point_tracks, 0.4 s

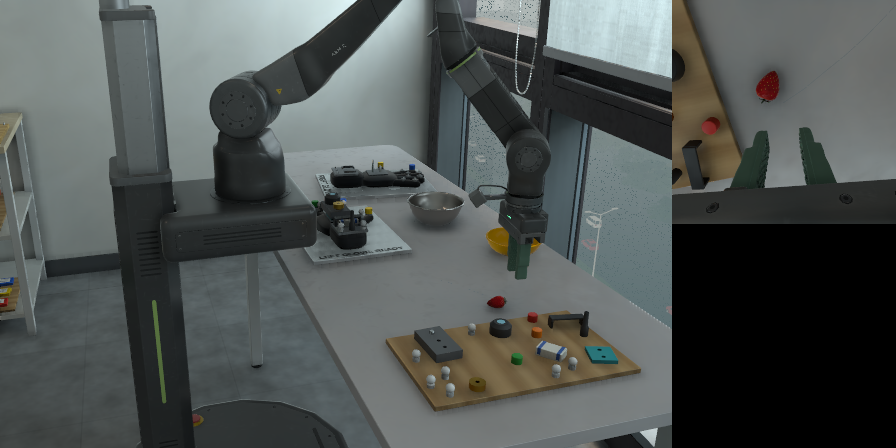R 342 84 1365, 0 93 36, -15 -35 92, 28. Base. Camera 637, 0 -94 -35
0: (521.7, 207.9, 1.323)
1: (521.0, 272.9, 1.343)
2: (511.4, 262.6, 1.387)
base: (0.000, 0.000, 0.000)

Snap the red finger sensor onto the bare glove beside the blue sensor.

0: (539.3, 232.7, 1.252)
1: (538.5, 301.0, 1.272)
2: (527.8, 289.3, 1.316)
